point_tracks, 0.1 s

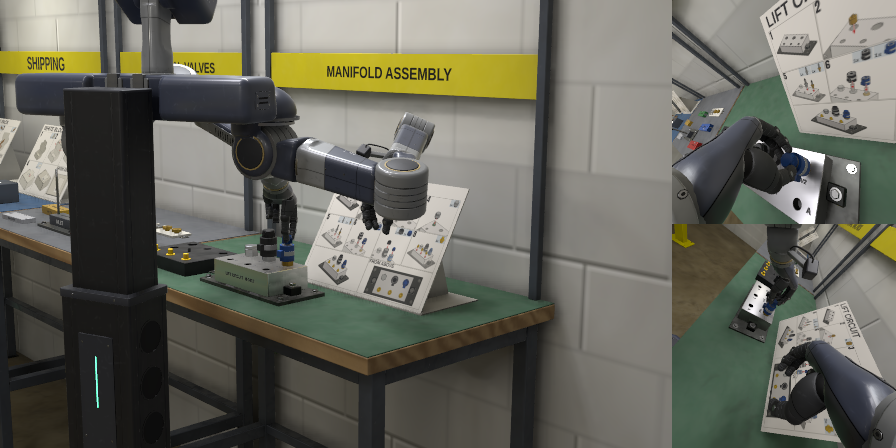R 92 4 2027, 0 98 18, -45 -16 88, 43, tips 15 18 124, 24 75 125, 6 76 125, -10 40 66, -22 39 59. L -115 27 2232, 0 98 18, -11 18 -98, 17, tips 16 -31 124, 23 -64 125, 6 -62 125, -10 -40 60, -21 -39 54. Base. Camera 571, 0 -98 -18
0: (378.6, 169.0, 2.006)
1: (385.2, 227.1, 1.999)
2: (370.9, 222.4, 2.054)
3: (0.015, 0.018, 0.124)
4: (0.024, 0.075, 0.125)
5: (0.006, 0.076, 0.125)
6: (-0.010, 0.040, 0.066)
7: (-0.022, 0.039, 0.059)
10: (285.6, 184.0, 2.210)
11: (284.8, 235.9, 2.214)
12: (287.4, 233.0, 2.250)
13: (0.016, -0.031, 0.124)
14: (0.023, -0.064, 0.125)
15: (0.006, -0.062, 0.125)
16: (-0.010, -0.040, 0.060)
17: (-0.021, -0.039, 0.054)
base: (0.000, 0.000, 0.000)

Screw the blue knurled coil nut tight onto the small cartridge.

0: (378.9, 169.1, 2.006)
1: (385.4, 227.2, 1.999)
2: (371.2, 222.5, 2.054)
7: (-0.021, 0.039, 0.058)
10: (285.5, 184.1, 2.210)
11: (283.2, 235.3, 2.223)
12: (288.7, 233.8, 2.241)
13: (0.016, -0.044, 0.120)
14: (0.023, -0.058, 0.123)
15: (0.006, -0.056, 0.123)
16: (-0.010, -0.041, 0.057)
17: (-0.021, -0.040, 0.052)
